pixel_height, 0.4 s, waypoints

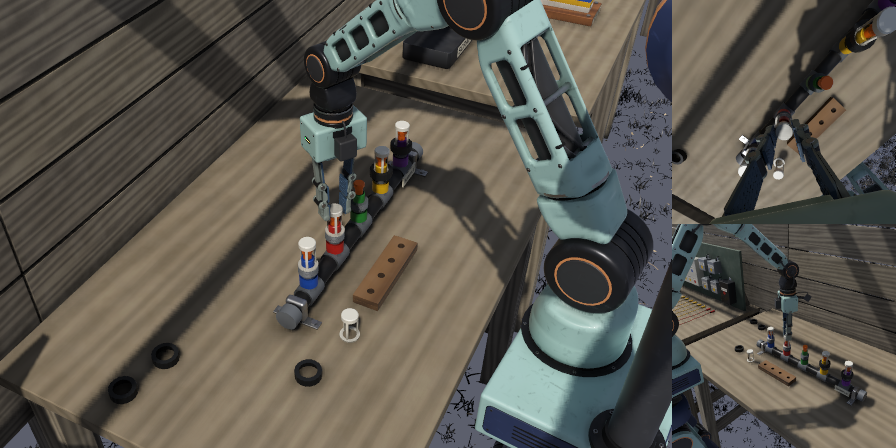R -11 850 1039, 0 100 0, 88 0 48, 28. Base. Camera 1004, -1 65 76, 100 1 0

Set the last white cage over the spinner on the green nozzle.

R334204153500499500511 B500500500
